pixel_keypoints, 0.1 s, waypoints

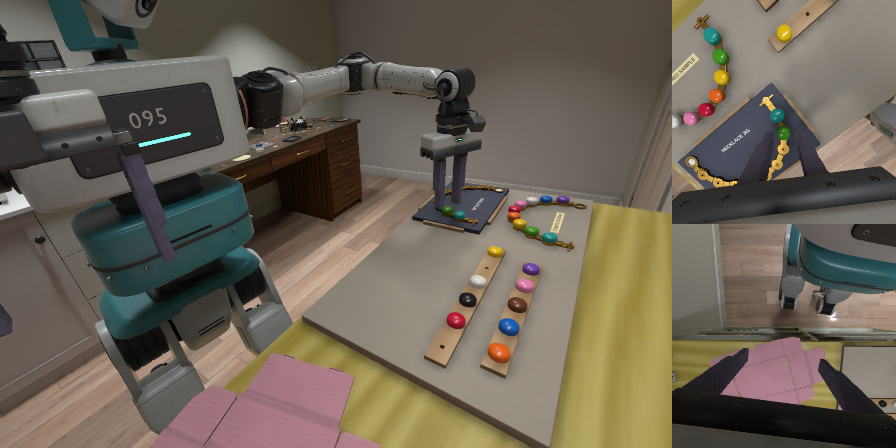R -241 54 311, 11 88 46, 72 -39 58, 128. L 270 -56 763, 11 88 47, -93 26 -28, 38. Base. Camera 1221, -10 -88 -47

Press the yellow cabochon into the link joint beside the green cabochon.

R189405502 L618382468605462470625454471 B500500500
